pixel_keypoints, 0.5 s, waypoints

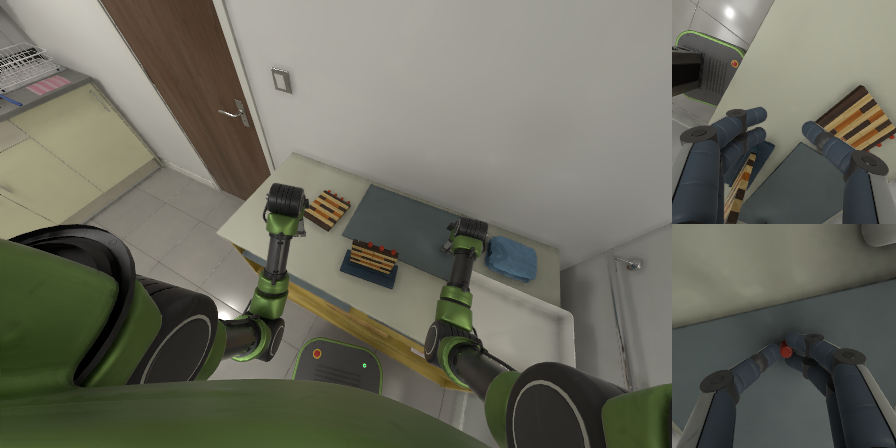R 449 90 904, 0 54 84, -56 70 -45, 4, tips 0 -12 146, 12 10 147, -12 8 147. L -122 5 765, 0 54 84, -5 -84 54, 35, tips 0 27 145, 12 -25 146, -12 -25 147. Base. Camera 835, 0 -54 -84

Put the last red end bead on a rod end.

R626504475611527475610529481t500506498i500496499m500496498 L458468500464493497463509504t500500500i500500500m500500500 B500500500
